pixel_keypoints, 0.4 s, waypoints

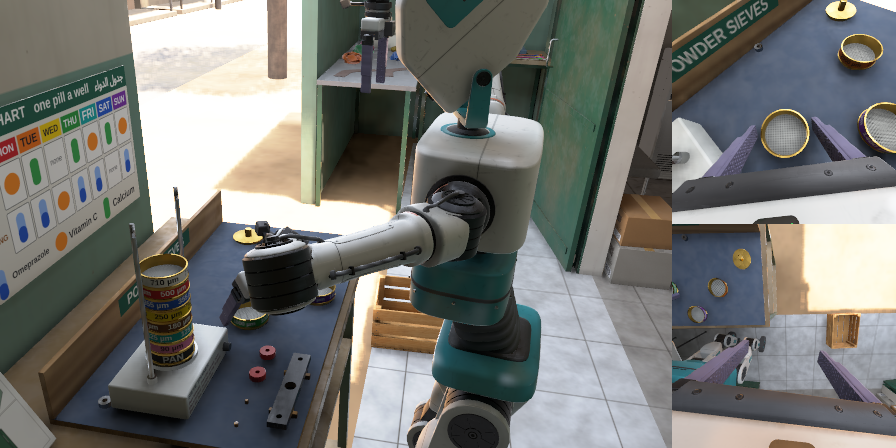R 99 -374 1532, -3 90 43, 33 -40 86, 128. L -187 182 1230, -39 54 74, 77 -25 59, 100. Base. Camera 1596, 3 -90 -43

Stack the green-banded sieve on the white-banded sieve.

R539218500 L429587500427616491395636510 B500500500
